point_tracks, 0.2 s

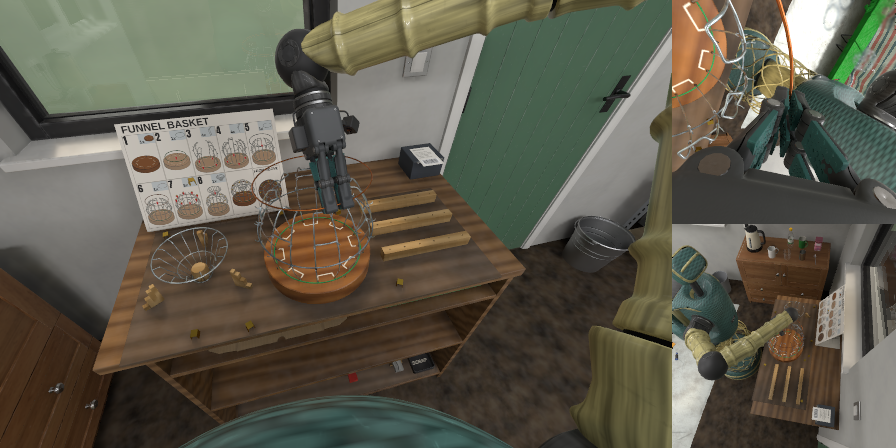R 1 -39 489, 24 96 13, 34 4 -94, 3. Base. Head -9 44. Camera 1458, 0 -72 -70
0: (318.3, 129.5, 0.473)
1: (333.2, 200.2, 0.500)
2: (337.8, 199.8, 0.478)
base: (0.000, 0.000, 0.000)
head: (-0.159, 0.774)

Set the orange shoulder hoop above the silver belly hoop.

0: (319.1, 139.9, 0.487)
1: (333.9, 208.2, 0.512)
2: (337.7, 208.2, 0.493)
